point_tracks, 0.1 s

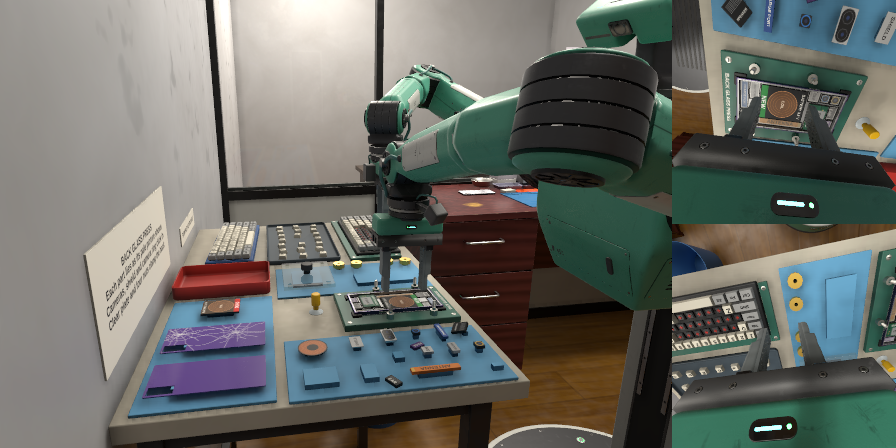R 107 -22 1026, 1 96 27, 15 26 -95, 36. L 118 102 804, -1 97 24, -99 3 -15, 56. Base. Camera 377, -1 -96 -27
0: (384.1, 159.2, 0.994)
1: (380.2, 210.3, 1.053)
2: (386.5, 216.4, 1.000)
10: (406.5, 214.7, 0.775)
11: (381.9, 282.9, 0.798)
12: (424.1, 281.0, 0.809)
base: (0.000, 0.000, 0.000)

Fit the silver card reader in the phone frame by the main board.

0: (384.0, 159.2, 0.994)
1: (380.1, 210.2, 1.053)
2: (386.4, 216.4, 0.999)
10: (412.6, 218.8, 0.737)
11: (397.1, 289.6, 0.764)
12: (420.8, 288.3, 0.770)
